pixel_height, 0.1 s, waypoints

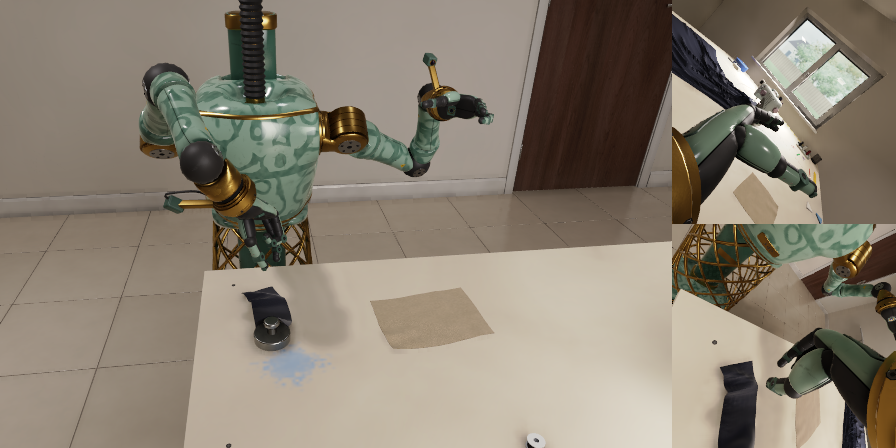R -94 440 712, 24 94 -23, 48 9 87, 11, tips 13 23 104, 13 55 105, 5 37 62. L 203 244 879, -47 -12 -87, -88 -2 48, 81, tips 13 10 103, 18 -89 104, 3 -89 105. Camera 505, 1 47 88, 100 -2 0

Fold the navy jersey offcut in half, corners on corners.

R264267050509504503501t501499501i500500499m500500500 L453108261500500500500
